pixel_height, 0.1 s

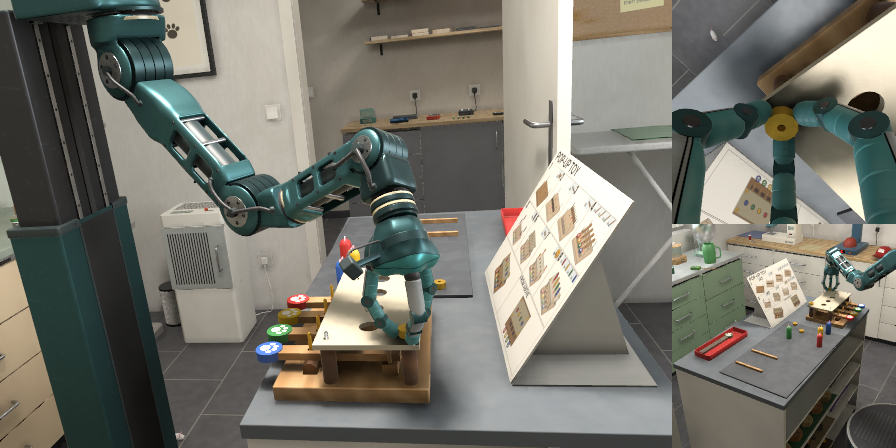R 62 357 686, 1 100 1, -21 -1 98, 20, tips 0 -20 151, 15 9 151, -15 9 151. Base. Camera 466, -3 28 96, 100 10 0

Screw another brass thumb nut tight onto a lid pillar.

R406327109500562501485t500508497i490495495m509495495 B500500500
